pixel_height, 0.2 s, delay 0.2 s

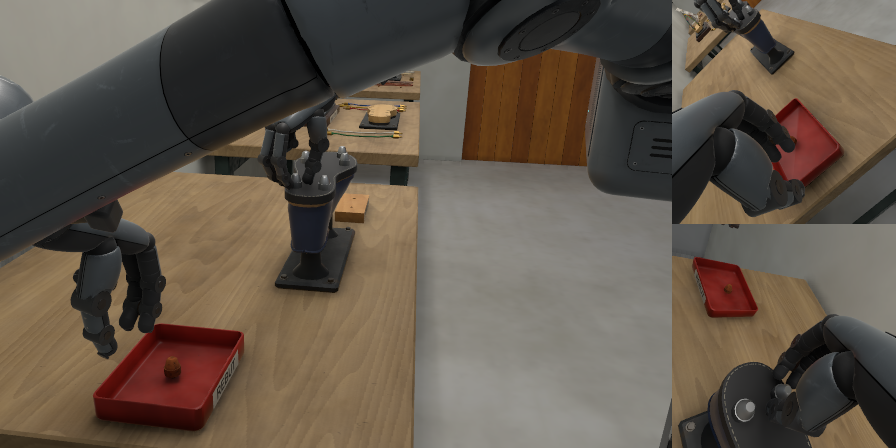R -52 239 866, 1 100 -1, -85 0 -52, 20, tips 16 29 123, 25 65 124, 6 66 124, -13 42 56. L -188 280 483, 0 100 0, -27 0 -96, 30, tips 17 -24 123, 26 -70 125, 6 -70 125, -13 -40 67. Base. Camera 416, 1 34 94, 100 -2 0

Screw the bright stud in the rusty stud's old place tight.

R296175178500461500504t500498500i500501501m500501500r500498509 L122326136500500500501t500500500i500500500m500500500r500500500 B500500500
